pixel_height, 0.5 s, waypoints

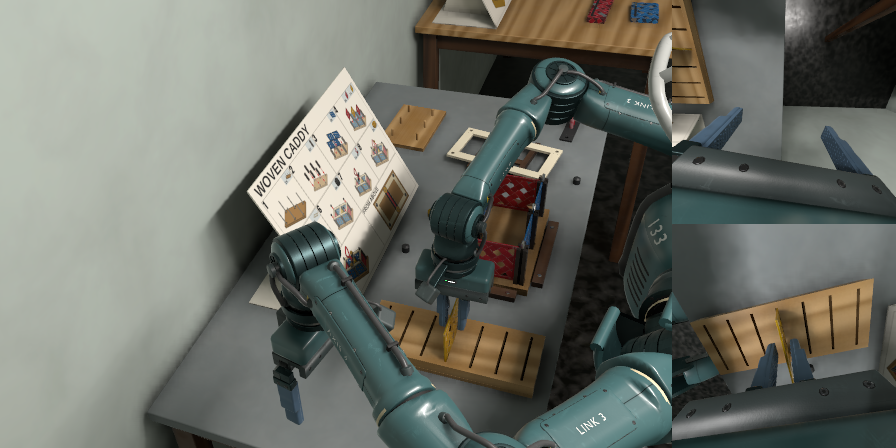R 120 877 811, 0 100 1, -93 0 36, 19. L -73 739 594, 0 100 0, -55 0 -84, 110. Base. Camera 954, -5 63 77, 100 8 0

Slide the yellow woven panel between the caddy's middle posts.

R452318077500499500481 L321378215500500500500 B500500500
